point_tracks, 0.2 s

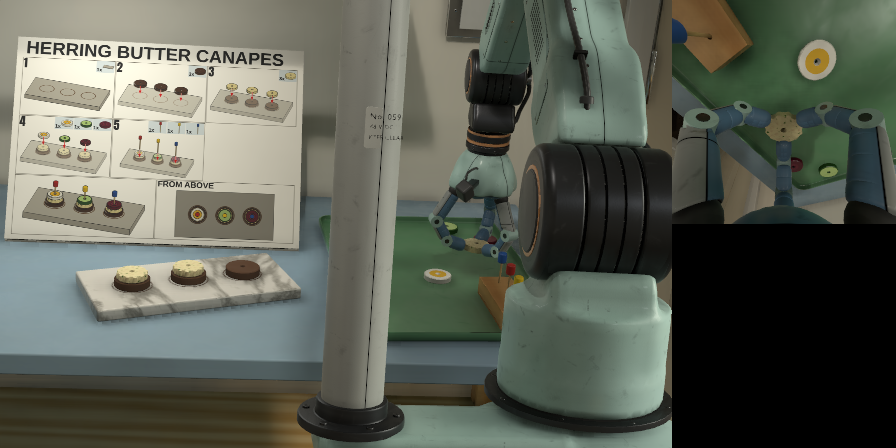R 198 37 1594, -7 94 35, -59 -32 74, 31, tips 0 -24 131, 20 11 131, -20 11 131. Base. Camera 604, 7 -94 -34
0: (483.7, 169.1, 1.553)
1: (486.5, 255.4, 1.575)
2: (462.2, 243.4, 1.613)
3: (0.000, -0.024, 0.131)
4: (0.020, 0.011, 0.131)
5: (-0.020, 0.011, 0.131)
base: (0.000, 0.000, 0.000)

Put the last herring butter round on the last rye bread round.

0: (451.6, 162.5, 1.537)
1: (450.6, 248.2, 1.564)
2: (434.6, 239.8, 1.591)
3: (0.000, -0.021, 0.129)
4: (0.015, 0.009, 0.129)
5: (-0.015, 0.009, 0.128)
